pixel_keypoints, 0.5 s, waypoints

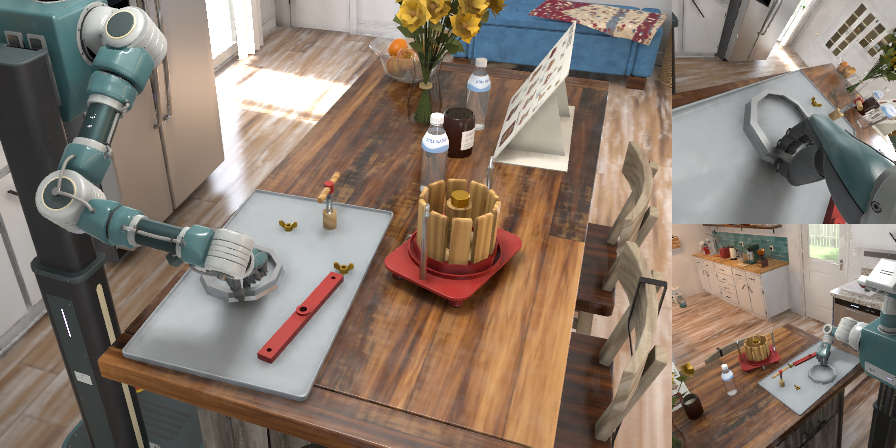R -188 136 1377, 2 78 63, 3 -63 78, 1, tips 15 38 124, 24 54 125, 6 53 125, -10 40 64, -21 39 58. Base. Camera 904, -2 -83 -56

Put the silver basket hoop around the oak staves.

R396507482402581485404573482t502518493i498493497m499492496r500500495l500500496 B500500500
